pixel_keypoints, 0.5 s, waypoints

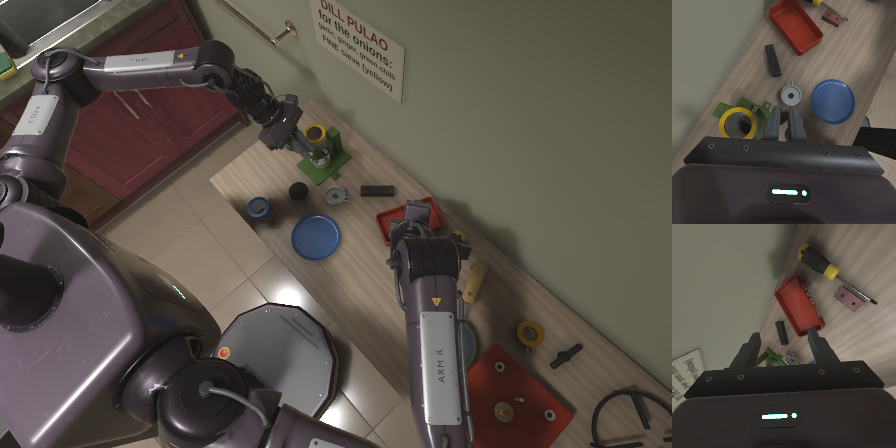R 167 -5 802, 22 -21 95, -13 96 24, 68. L -71 -180 929, 59 50 63, -40 86 -31, 11. Base. Camera 952, -11 -38 -92

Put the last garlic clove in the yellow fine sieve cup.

R575515500 L441315526475362531476351530 B500500500
